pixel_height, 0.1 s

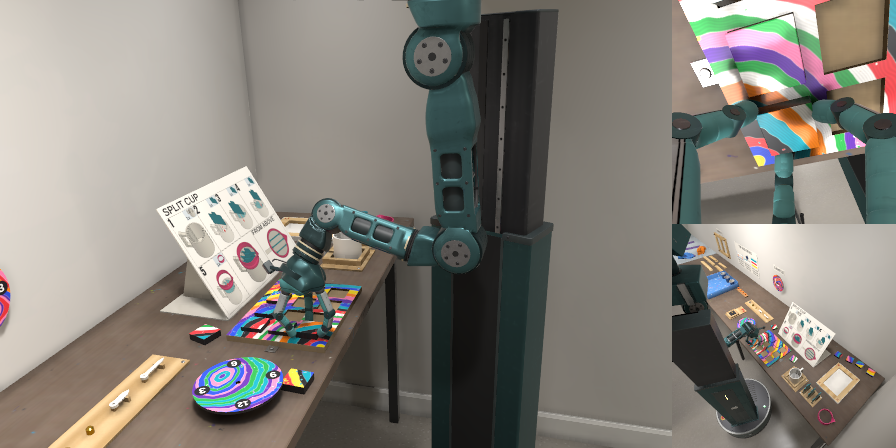R -94 570 999, 0 100 0, 89 0 46, 53, tips 0 -34 152, 31 18 152, -30 17 152. Base. Camera 602, -2 33 94, 100 6 0

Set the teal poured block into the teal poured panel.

R307327029500500500485t500509497i492489497m507491497 B500500500
